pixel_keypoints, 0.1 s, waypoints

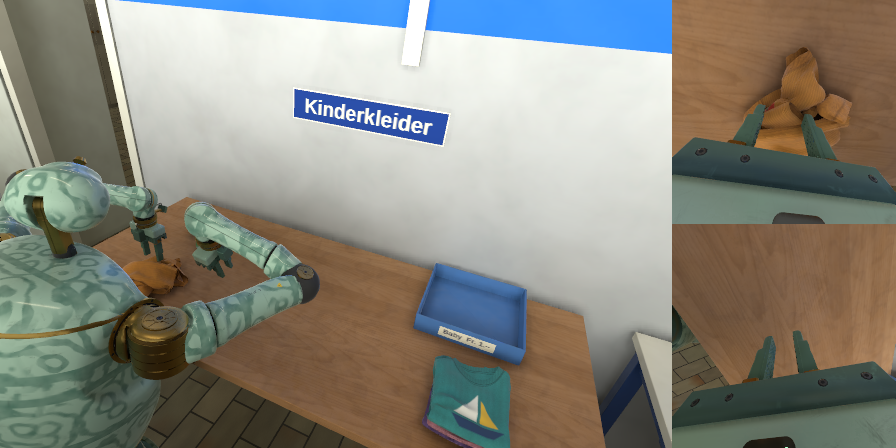R -316 127 1087, 5 66 75, 46 -68 57, 26. L -617 102 1292, -7 86 51, 88 29 -37, 52. Base. Camera 1665, 6 -86 -51

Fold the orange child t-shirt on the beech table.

R376525500383573500393555500 L312503505326553505311542505 B500500500
